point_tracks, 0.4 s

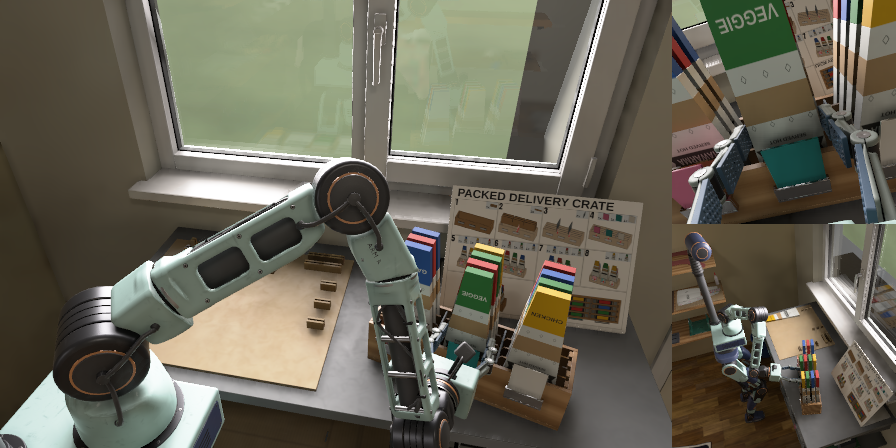R 242 219 937, 44 -26 86, 89 25 -38, 77. Base. Camera 846, -1 -84 -55
0: (448.3, 372.8, 0.834)
1: (438.8, 330.9, 0.955)
2: (490.2, 348.4, 0.918)
base: (0.000, 0.000, 0.000)

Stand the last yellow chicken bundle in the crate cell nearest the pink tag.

0: (448.2, 372.9, 0.834)
1: (433.4, 329.1, 0.959)
2: (496.0, 350.4, 0.914)
